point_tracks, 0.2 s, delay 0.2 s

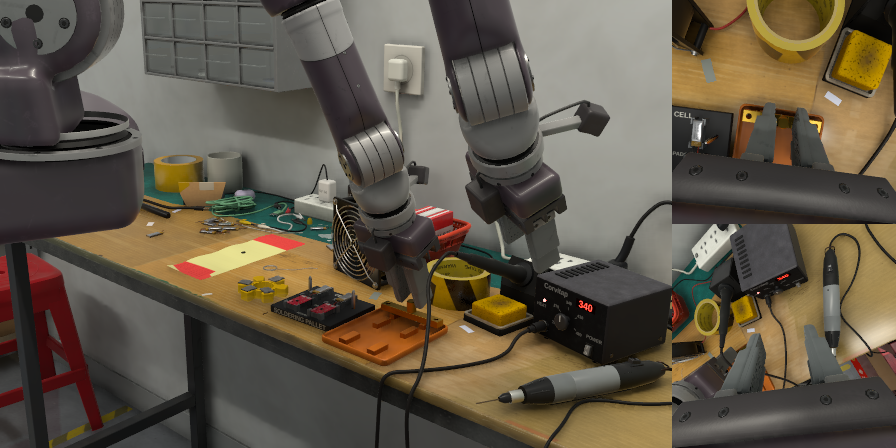R 207 21 862, 32 65 69, 43 55 -72, 44. L 102 91 1075, 27 78 57, 74 21 -64, 21. Base. Camera 451, 0 -96 -30
0: (509.3, 163.4, 0.780)
1: (511.1, 225.8, 0.885)
2: (547.3, 259.6, 0.839)
10: (390.6, 221.3, 1.006)
11: (424.3, 295.5, 1.061)
12: (399.6, 287.3, 1.088)
base: (0.000, 0.000, 0.000)

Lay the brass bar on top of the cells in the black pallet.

0: (509.0, 163.5, 0.780)
1: (510.9, 225.9, 0.885)
2: (547.1, 259.7, 0.839)
10: (392.1, 226.4, 1.010)
11: (425.7, 300.1, 1.065)
12: (401.1, 291.8, 1.092)
